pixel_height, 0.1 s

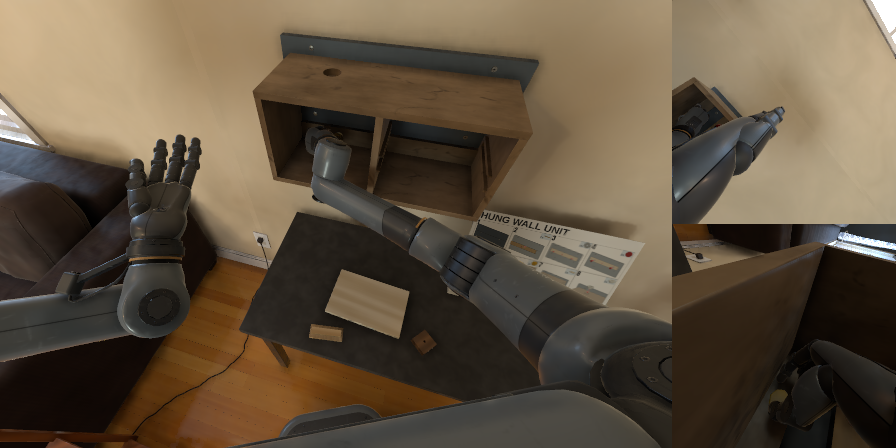R -9 470 669, 48 37 80, -88 11 47, 15, tips 19 25 123, 26 69 125, 6 44 75, -13 41 67. L -266 218 314, -4 -90 44, 8 -44 -90, 28, tips 58 -103 74, 33 -143 97, 6 -153 101, -22 -144 97. Base. Head -9 52. Camera 870, 0 78 62, 100 0 0

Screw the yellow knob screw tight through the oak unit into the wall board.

R334140399500500500499t501500500i500500500m500500499r500500499 L135138652500500500501t500500500i499501501m500500500r500500500 B500500500
